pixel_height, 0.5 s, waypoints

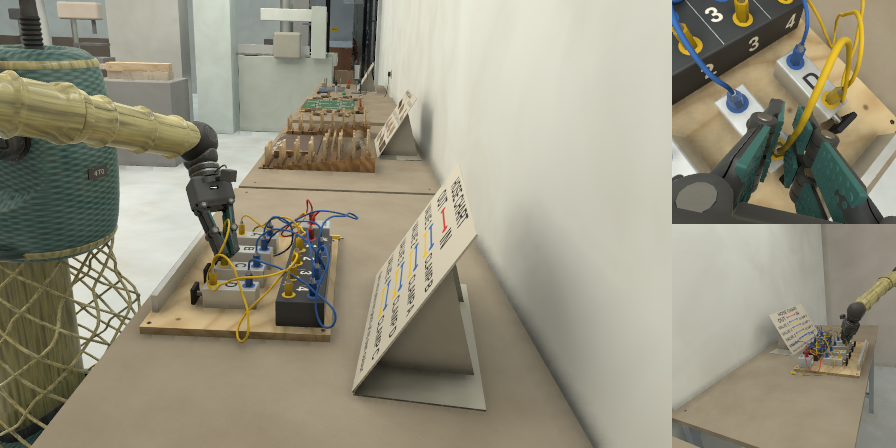R -206 406 1004, 32 80 -50, -84 0 -54, 12. Base. Camera 501, 1 33 94, 100 -3 0

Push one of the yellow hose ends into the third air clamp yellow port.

R225246098504500502495 B500500500
